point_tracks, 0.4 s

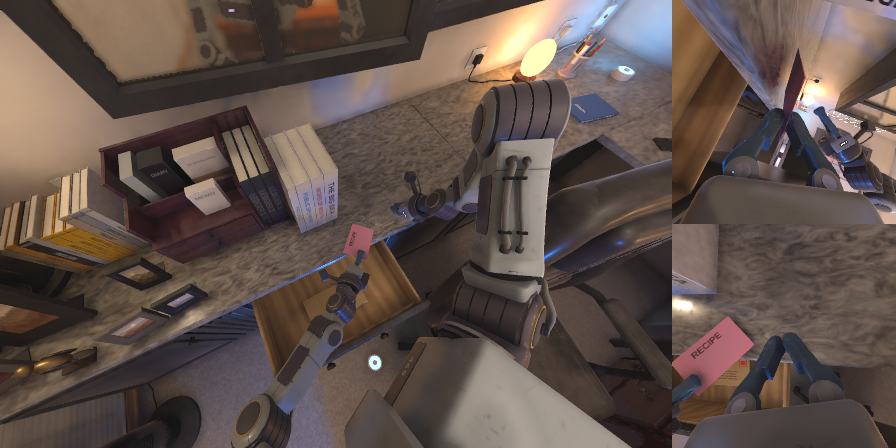R 190 -51 703, -37 -2 93, 76 -58 29, 0. L 76 98 694, 35 -65 67, 12 -68 -72, 1. Base. Head -51 64. Camera 1505, 0 -44 -90
0: (423.6, 204.9, 0.592)
1: (393.3, 208.7, 0.700)
2: (397.6, 205.1, 0.706)
10: (347.2, 287.3, 0.613)
11: (360.1, 252.6, 0.686)
12: (358.8, 256.5, 0.701)
base: (0.000, 0.000, 0.000)
head: (-0.883, 1.111)

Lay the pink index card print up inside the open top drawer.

0: (423.7, 204.9, 0.591)
1: (393.4, 208.7, 0.700)
2: (397.8, 205.1, 0.706)
10: (346.9, 287.4, 0.608)
11: (360.0, 252.5, 0.681)
12: (358.7, 256.3, 0.696)
head: (-0.884, 1.111)
